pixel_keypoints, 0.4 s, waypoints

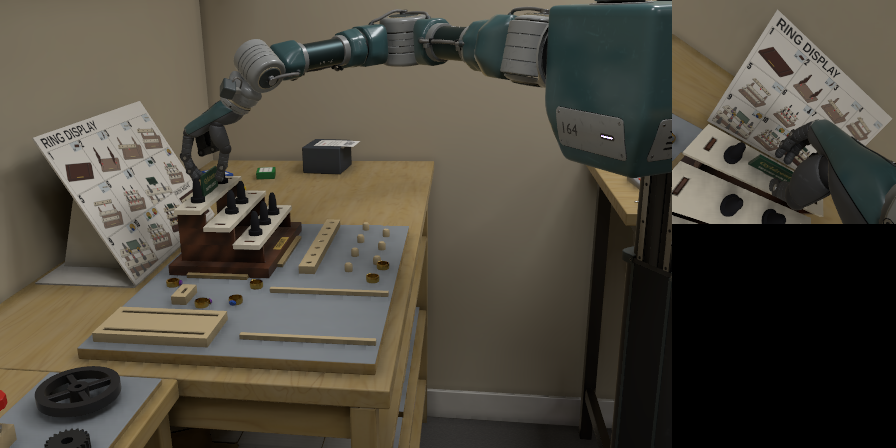R -236 -93 1334, 1 95 32, -97 -7 24, 27, tips 15 25 124, 24 68 126, 6 67 125, -10 41 60, -22 40 55. Base. Camera 478, -4 -95 -30

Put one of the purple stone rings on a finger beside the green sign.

R367321498385418498358416499t500500500i500501499m500502500r500499505l501498504 B500500499
